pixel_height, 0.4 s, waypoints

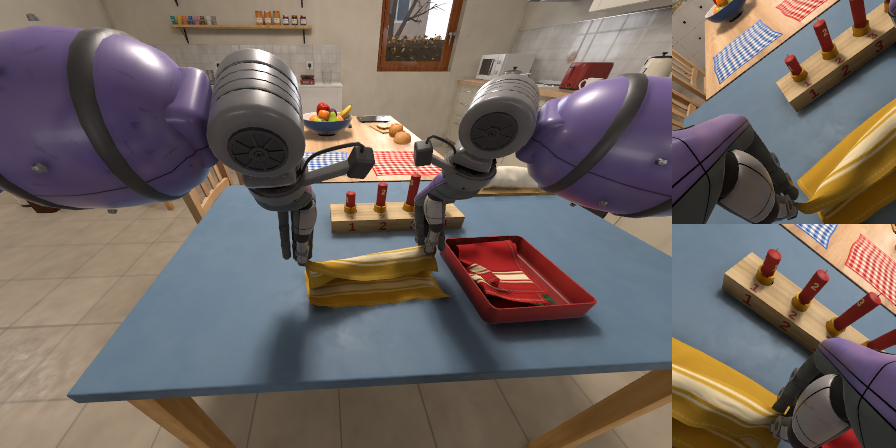R 162 267 314, 2 95 -31, -5 31 95, 0, tips 16 42 123, 21 56 125, 4 55 125, -13 51 122. L -49 243 270, 1 99 -14, 6 -14 -99, 0, tips 12 -37 125, 20 -49 125, 4 -46 124, -13 -47 122. Base. Camera 338, 0 57 82, 100 0 0

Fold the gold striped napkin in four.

R428255060494500500500t501510497i500492497m500497499r500500500 L304270073500500500501t504482494i500510496m500501500 B501500500
